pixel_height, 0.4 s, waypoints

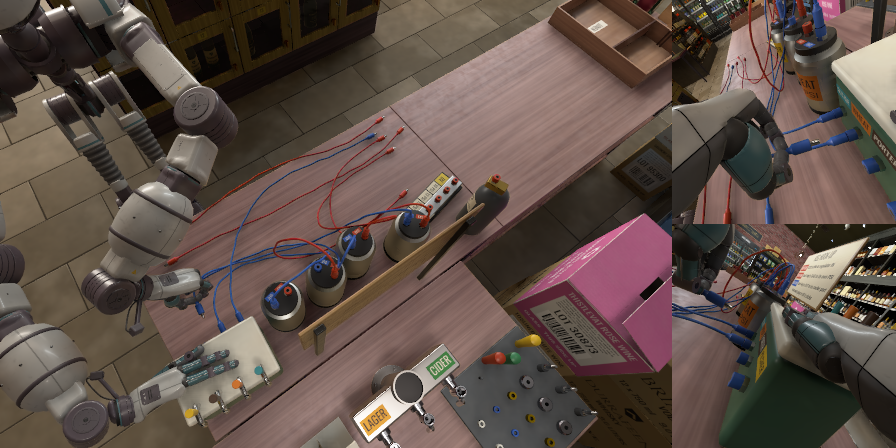R -309 1074 35, 42 89 19, 82 -46 33, 33, tips 69 130 91, 37 177 119, 5 190 125. L -337 1047 230, 7 99 -11, -79 -1 -62, 0, tips 24 -48 133, 28 -65 136, 9 -56 78. Base. Camera 1184, 4 91 40, 100 -4 0

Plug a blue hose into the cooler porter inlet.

R202376076498499499485t503498501i501497504m501492509 L196299135500497500500t503481489i504518487m500500500 B500500500
